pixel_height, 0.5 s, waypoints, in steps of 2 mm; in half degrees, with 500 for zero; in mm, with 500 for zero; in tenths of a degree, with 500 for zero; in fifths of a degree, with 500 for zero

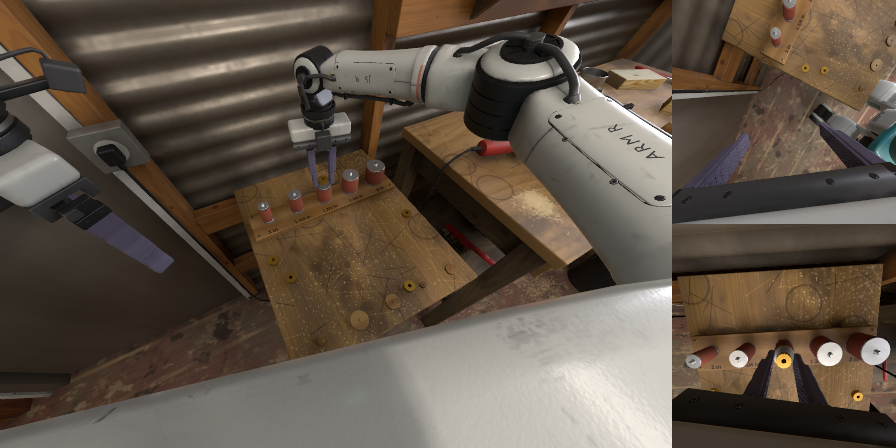R -35 426 448, 0 100 0, 97 0 26, 34. L -307 287 169, 0 100 0, 88 0 -47, 128. Base. Head -12 55. Camera 1276, 0 82 57, 100 0 0

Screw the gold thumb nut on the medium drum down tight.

R322178425500374501500 L127241495 B500500500 E499500
